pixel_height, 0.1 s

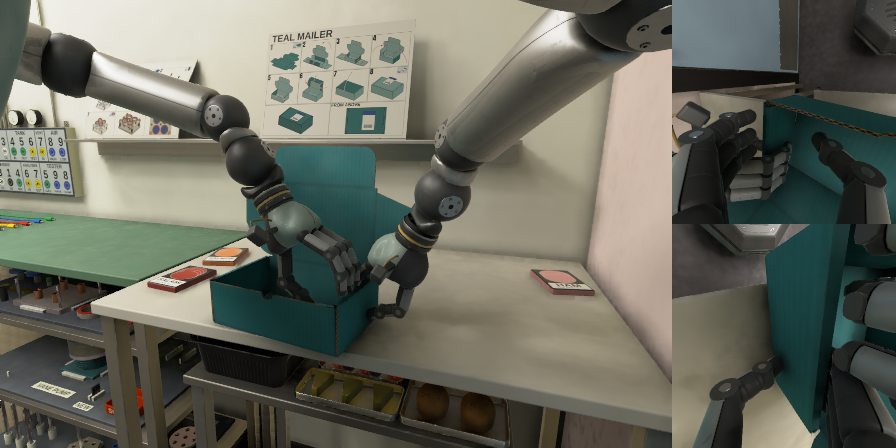R 54 280 613, -41 87 28, -79 -49 36, 4, tips 0 -8 142, 23 14 146, 0 14 146, -23 13 146. L -15 229 568, 51 82 -25, -74 57 37, 63, tips 0 41 145, 23 -40 146, 0 -40 146, -23 -40 147. Base. Camera 315, 0 21 98, 100 0 0

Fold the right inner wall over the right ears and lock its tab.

R367309036500500500496t500519489i500490496m500488496r500487495 L325292083500500500501t500500500i500500500m500500500r500500500 B500500500
